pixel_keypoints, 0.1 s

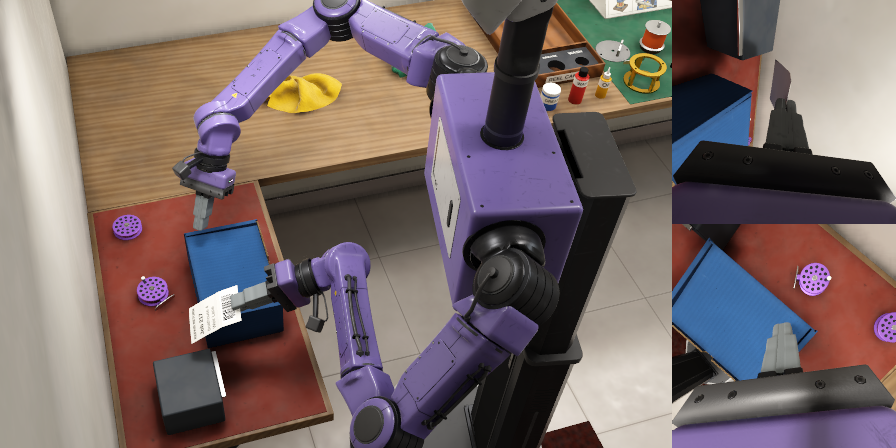R -272 -3 1684, -21 90 38, -91 -32 25, 0. L -178 143 1527, -93 33 17, -32 -51 -79, 0. Base. Camera 1429, 3 -66 -75

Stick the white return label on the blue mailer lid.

R374414500 L461542508401569518405574515 B500500500
